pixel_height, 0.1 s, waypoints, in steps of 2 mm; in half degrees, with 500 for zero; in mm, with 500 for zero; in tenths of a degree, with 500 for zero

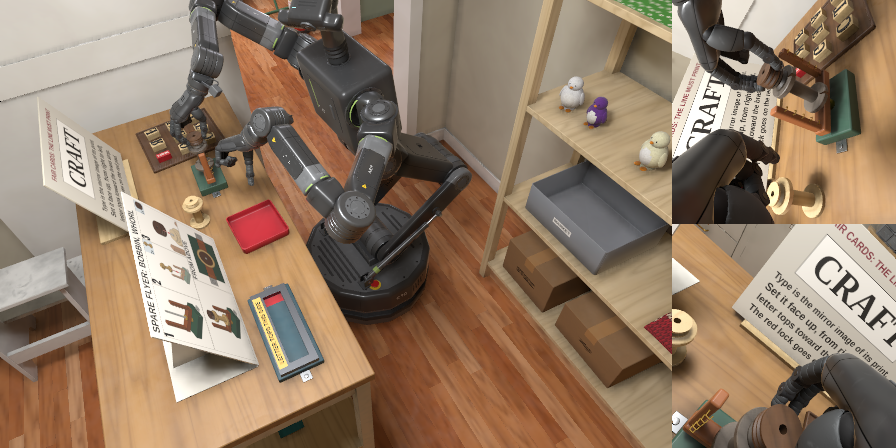R -482 861 1120, 1 100 1, -88 1 -48, 36, tips 16 21 124, 24 71 125, 6 72 125, -10 40 59, -21 40 53. L -348 876 975, -28 93 -24, 82 10 -56, 72, tips 15 12 123, 15 -106 124, 6 -44 74, -10 -40 66, -21 -39 60. Base. Camera 1852, -6 75 66, 100 8 0

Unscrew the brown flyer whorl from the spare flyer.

R193136496499426500485t498514497i498493499m500492498r500501498l500501498 L233171488501499500499t500500500i500500500m500500499r500499499l501500500 B500500500
